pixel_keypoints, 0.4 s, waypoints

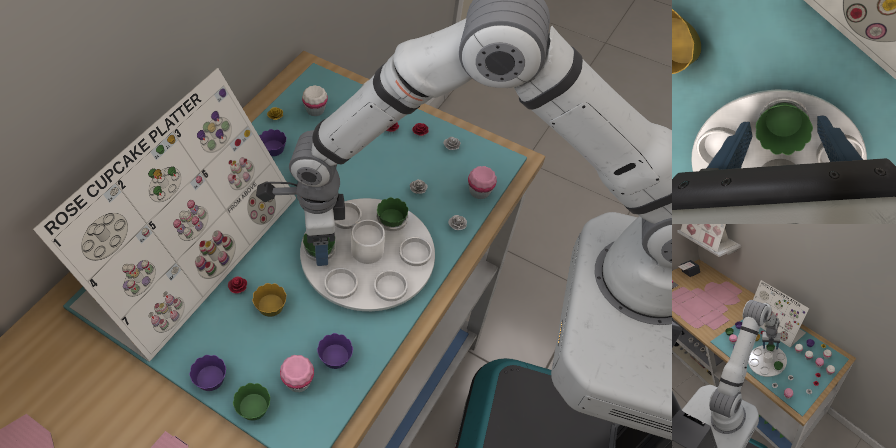R -29 31 1286, 2 59 80, -9 -80 59, 73. Camera 1096, -1 -60 -80

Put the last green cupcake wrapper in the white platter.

R478454485483549485479487486
